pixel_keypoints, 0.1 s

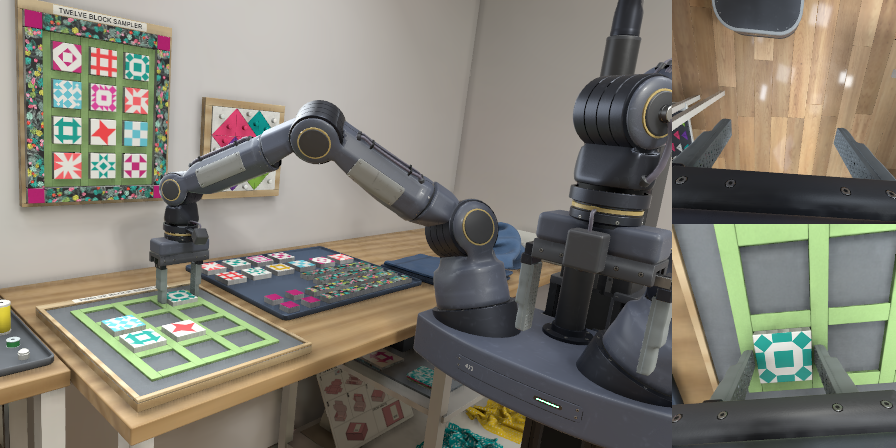R -329 146 1100, -9 98 19, -69 8 -72, 63. L 248 115 532, -9 98 20, 70 20 -69, 110. Base. Camera 421, 9 -98 -19

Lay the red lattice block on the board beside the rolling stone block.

R345514498362592501322603495 L765495500813704500683636500 B500500500
